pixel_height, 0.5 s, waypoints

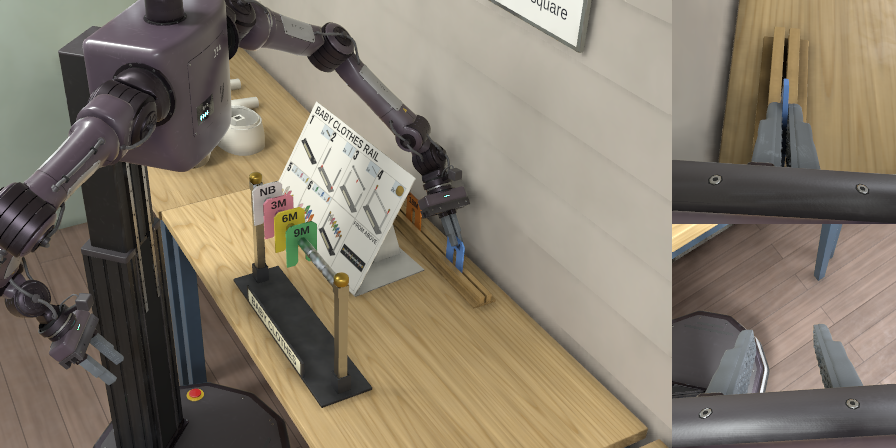R -420 1253 1355, 64 77 -4, -6 0 -100, 46. L 292 1332 1887, 30 72 -62, -90 0 -44, 3. Base. Camera 1430, 0 56 83, 100 0 0

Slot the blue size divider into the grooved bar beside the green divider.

R111367177500500500500 L456234113500500500497 B500500500
